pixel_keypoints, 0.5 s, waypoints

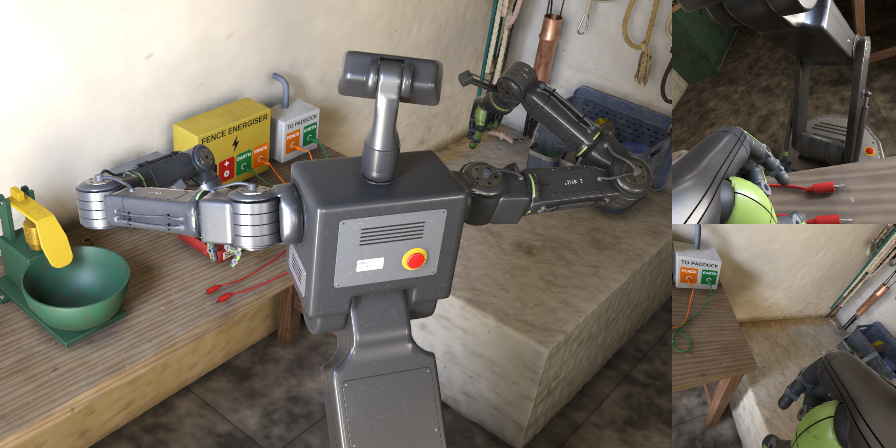R 310 -194 1913, -25 81 53, 0 -55 84, 15, tips 15 26 124, 15 69 125, 6 43 74, -10 40 66, -21 39 60. L -248 78 1856, -17 92 35, -92 -28 28, 15, tips 15 -25 125, 15 -68 125, 6 -43 74, -10 -40 66, -21 -39 59. Base. Camera 1181, 8 -83 -55

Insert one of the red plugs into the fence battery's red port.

R652301500635376502633367499t500500500i500500500m500500500r500500500l501500500 L406497499391566503400575500t500500499i500500500m500500500r500500501l500500500 B500500500
